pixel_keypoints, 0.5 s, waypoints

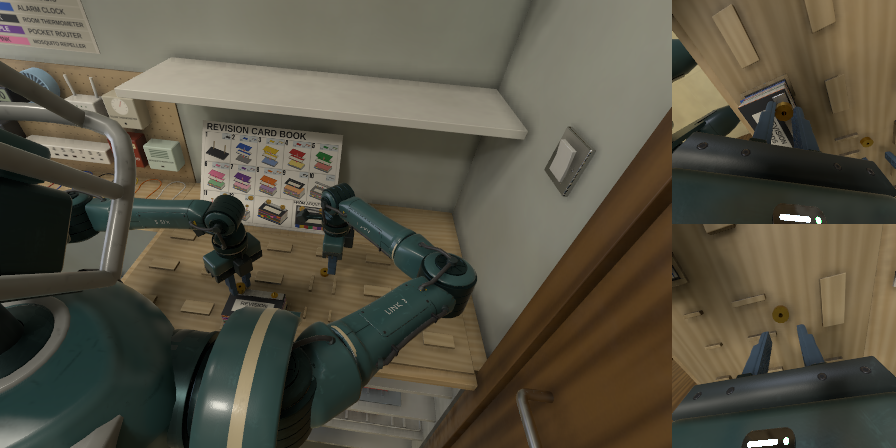R -8 103 868, -6 76 65, 12 -64 76, 36. L -221 141 761, -6 76 65, 68 -45 58, 24. Base. Camera 700, 6 -76 -65

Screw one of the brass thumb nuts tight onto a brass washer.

R499506500 L396535500412592481396588520 B500500500
